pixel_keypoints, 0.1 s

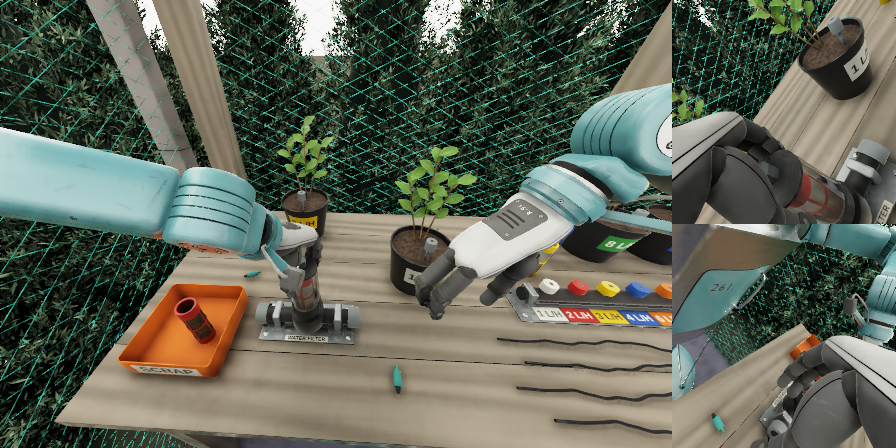R 157 97 278, 0 79 61, -98 11 -15, 58, tips 15 10 125, 21 83 126, 4 83 126. L -61 92 403, -1 80 60, -42 55 -73, 55, tips 15 -12 124, 21 -82 125, 4 -82 125. Base. Camera 481, 0 -79 -61

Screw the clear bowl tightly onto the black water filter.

R670502498653607499596622499t500501500i500500500m500500500 L459493497466600493467550505t500500500i500500500 B500500500
